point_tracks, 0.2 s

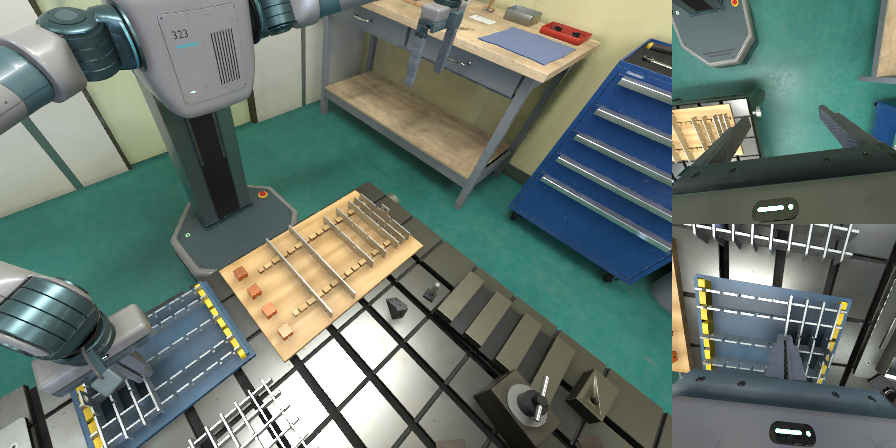R -349 265 537, -8 63 77, -74 48 -46, 3. L 248 -419 835, -8 63 77, 72 -50 48, 128. Base. Camera 662, 8 -63 -77
0: (106.2, 351.0, 0.444)
1: (147.2, 366.5, 0.542)
2: (134.0, 375.4, 0.532)
10: (438.7, 23.7, 0.743)
11: (438.6, 66.4, 0.871)
12: (407.8, 80.1, 0.800)
base: (0.000, 0.000, 0.000)

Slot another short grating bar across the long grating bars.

0: (109.6, 353.3, 0.453)
1: (148.6, 368.7, 0.550)
2: (137.2, 376.5, 0.541)
10: (438.7, 23.7, 0.743)
11: (438.5, 66.3, 0.871)
12: (407.8, 80.1, 0.800)
